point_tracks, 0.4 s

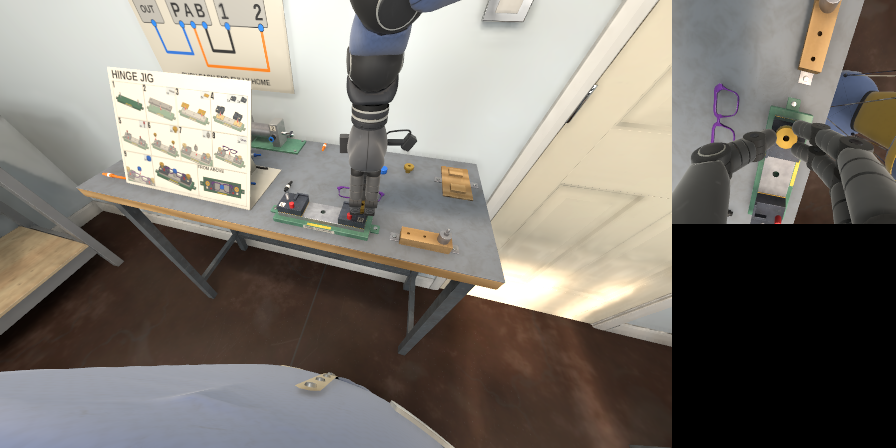R 60 -53 508, 2 67 75, -10 74 -66, 19, tips 0 -21 176, 15 20 178, -15 20 178. Base. Camera 426, 0 -66 -75
0: (365.5, 151.8, 0.419)
1: (361.6, 194.0, 0.521)
2: (361.2, 205.5, 0.495)
3: (0.000, -0.021, 0.176)
4: (0.015, 0.020, 0.178)
5: (-0.015, 0.020, 0.178)
base: (0.000, 0.000, 0.000)

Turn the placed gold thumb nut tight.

0: (366.4, 151.2, 0.418)
1: (365.5, 197.4, 0.511)
2: (357.8, 201.9, 0.501)
3: (0.000, -0.012, 0.173)
4: (0.015, 0.013, 0.175)
5: (-0.015, 0.011, 0.176)
